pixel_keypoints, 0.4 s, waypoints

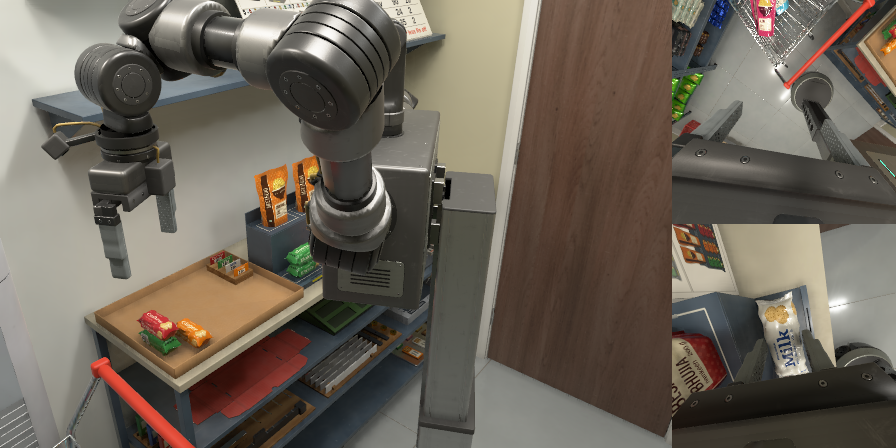R 185 -131 2081, 13 81 58, 77 29 -57, 49. L -242 26 723, 0 89 45, 21 -44 87, 110. Base. Camera 1822, 0 -89 -45

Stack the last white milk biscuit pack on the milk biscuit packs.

R546407504543447500554451507 L296396499 B500500500
